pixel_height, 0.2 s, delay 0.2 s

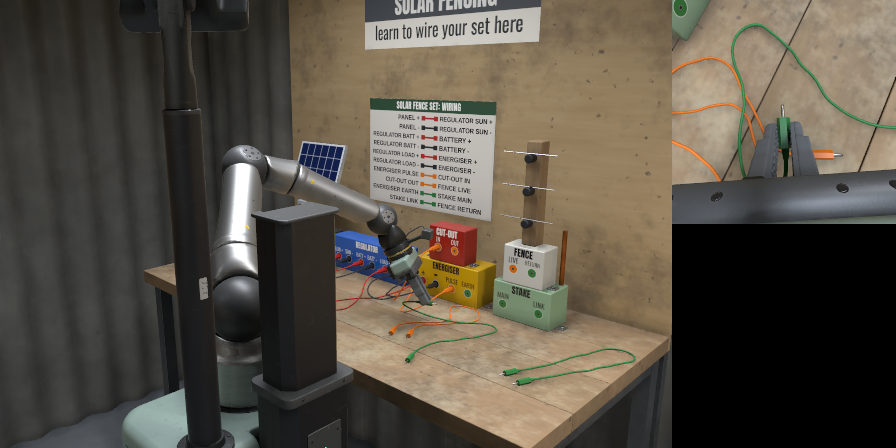R 211 548 1439, 47 87 -15, -30 -1 -96, 12. Base. Camera 630, 0 24 97, 100 1 0

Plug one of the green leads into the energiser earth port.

R439294070501415500488 B500500500
